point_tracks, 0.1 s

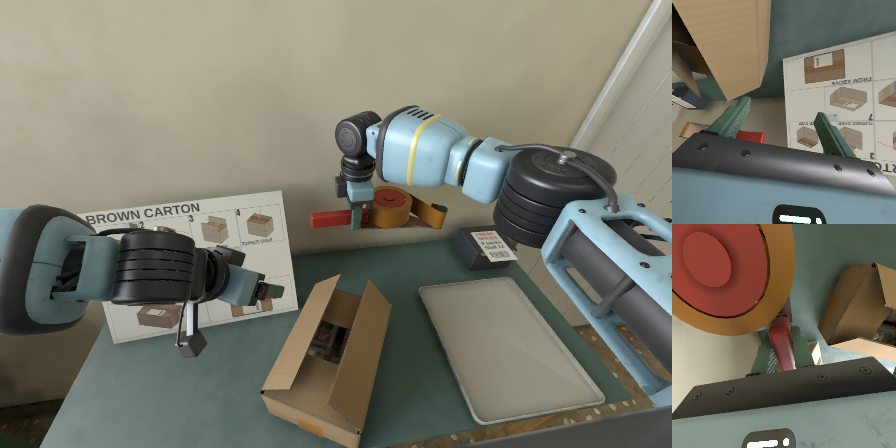R 43 -9 650, -1 76 65, 15 64 -75, 22. L -146 105 490, 21 27 94, -94 -21 28, 90. Base. Head -9 40. Camera 621, 0 -76 -64
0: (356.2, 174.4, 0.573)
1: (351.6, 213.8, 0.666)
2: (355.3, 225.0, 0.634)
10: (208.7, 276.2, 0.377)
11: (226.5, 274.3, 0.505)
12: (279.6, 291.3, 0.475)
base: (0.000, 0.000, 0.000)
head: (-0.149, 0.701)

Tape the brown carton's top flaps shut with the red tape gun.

0: (355.7, 174.3, 0.571)
1: (352.6, 216.3, 0.657)
2: (354.3, 221.8, 0.642)
10: (208.6, 276.7, 0.377)
11: (226.4, 274.7, 0.504)
12: (279.6, 291.7, 0.474)
base: (-0.004, -0.002, 0.000)
